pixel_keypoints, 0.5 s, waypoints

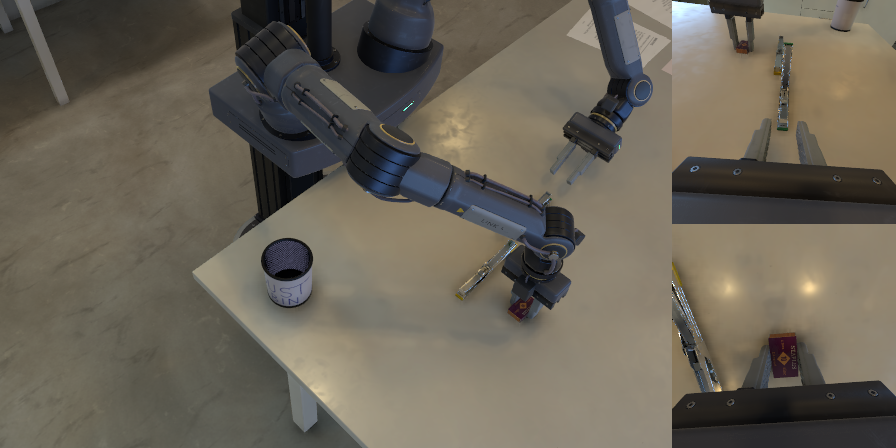R 354 151 1345, 0 61 79, 68 58 -45, 31. L 474 -106 1493, -62 78 -1, -71 -56 43, 30. Base. Camera 1923, 0 -61 -79

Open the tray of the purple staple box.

R702523473679570474698592476 L760317461716381464734398466 B500500500
